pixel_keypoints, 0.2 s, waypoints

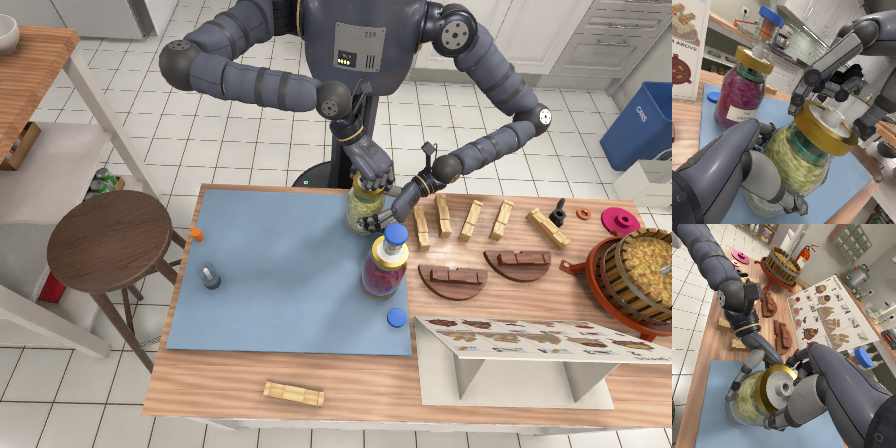R 81 -97 869, -5 53 85, 84 48 -25, 48, tips 14 1 126, 16 84 126, 6 44 71, -10 40 63, -21 39 57. L 76 -45 949, -92 7 40, 17 -83 53, 89, tips 15 9 124, 21 -95 126, 4 -95 125, -12 -95 122, -28 -90 109. Base. Camera 874, 4 -53 -85

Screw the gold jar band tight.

R541385500527427502541450497t503539497i503460489m500500499r500500499l500501498 L575467500531451496527495504t499465503i499521500m500516499r500506500l500500500 B500500500
